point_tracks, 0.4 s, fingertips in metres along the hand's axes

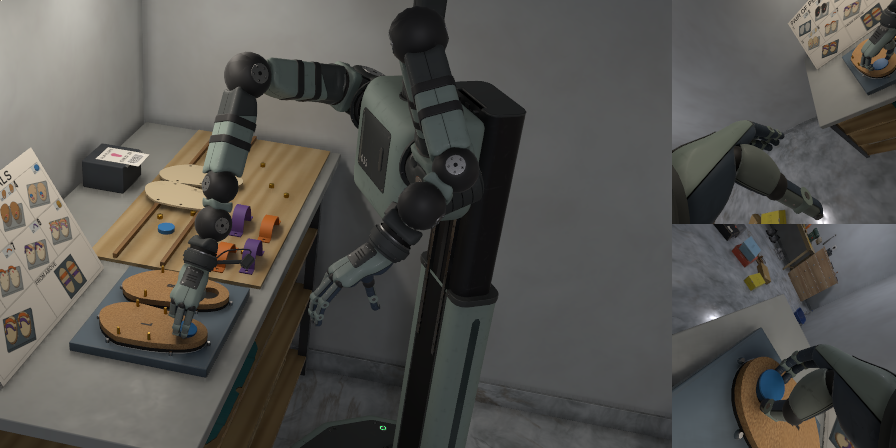R -287 193 1678, -28 82 49, -19 46 -87, 32, tips 12 16 104, 20 61 105, 6 59 105, -9 37 47. L 14 129 1346, -9 87 49, 94 -9 33, 81, tips 13 10 103, 18 -89 104, 3 -90 105, -11 -90 102. Base. Camera 1051, 9 -87 -48
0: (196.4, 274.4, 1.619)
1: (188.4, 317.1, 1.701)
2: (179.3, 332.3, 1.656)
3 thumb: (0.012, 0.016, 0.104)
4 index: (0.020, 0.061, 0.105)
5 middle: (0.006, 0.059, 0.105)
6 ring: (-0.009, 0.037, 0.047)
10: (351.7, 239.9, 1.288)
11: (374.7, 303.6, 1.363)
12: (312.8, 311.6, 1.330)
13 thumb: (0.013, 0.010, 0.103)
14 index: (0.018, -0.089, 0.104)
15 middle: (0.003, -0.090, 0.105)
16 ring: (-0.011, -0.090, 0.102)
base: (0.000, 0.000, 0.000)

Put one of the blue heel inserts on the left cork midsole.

0: (182.7, 272.9, 1.623)
1: (184.9, 320.7, 1.697)
2: (178.3, 331.5, 1.665)
3 thumb: (0.013, 0.024, 0.103)
4 index: (0.019, 0.056, 0.104)
5 middle: (0.005, 0.056, 0.104)
10: (351.5, 240.0, 1.288)
11: (374.5, 303.6, 1.363)
12: (312.6, 311.6, 1.330)
